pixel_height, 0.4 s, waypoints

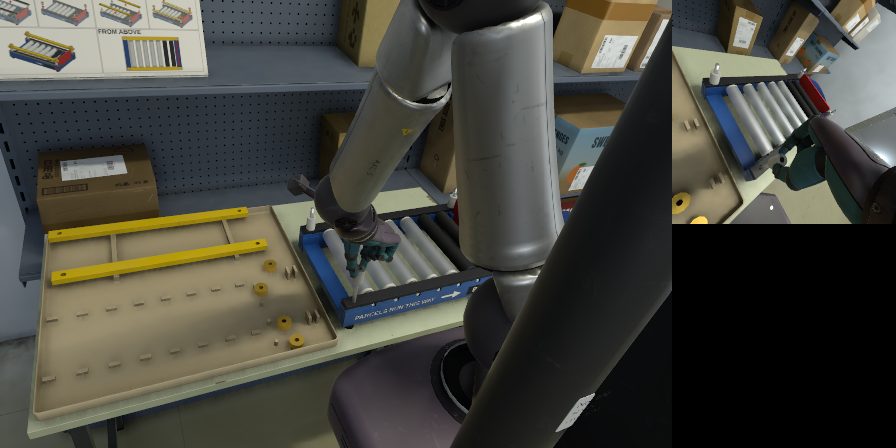R 113 557 635, 1 100 1, 61 -1 80, 6, tips 15 32 124, 15 61 125, 7 45 63, -10 43 56, -22 42 51. Base. Camera 710, 8 59 80, 99 -13 0

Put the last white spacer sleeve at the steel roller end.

R357271140500500500494t501509498i501491497m500499501r500500500l500500500
